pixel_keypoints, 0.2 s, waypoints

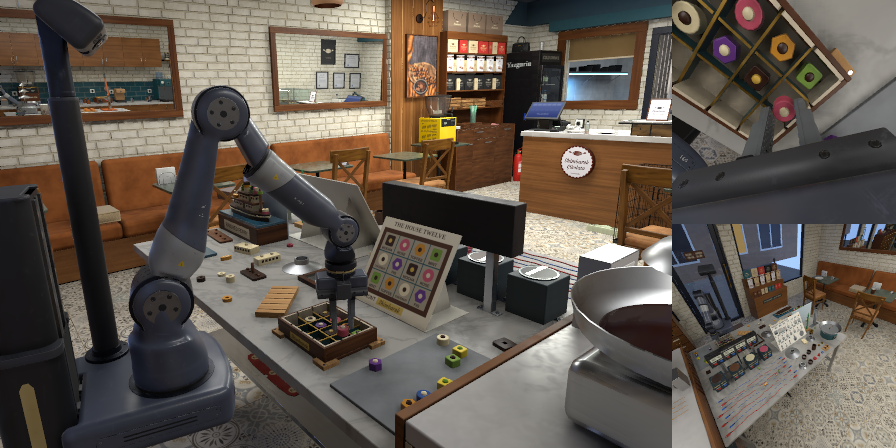R 15 225 1071, 3 96 26, 99 -6 11, 26. Base. Camera 561, -3 -96 -26

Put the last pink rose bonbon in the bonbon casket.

R504582504498657505515654504 B500500500
